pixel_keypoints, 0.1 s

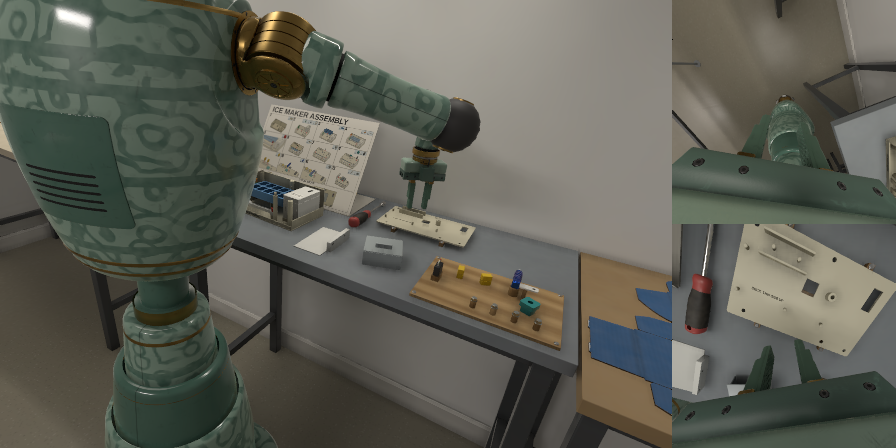R 220 -55 1055, -8 91 41, 99 3 11, 30. L -652 -195 1045, -7 91 42, 92 -10 37, 38. Base. Camera 1332, 7 -91 -42

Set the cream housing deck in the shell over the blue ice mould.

R601414505584477506602479502 L250322501 B500500500
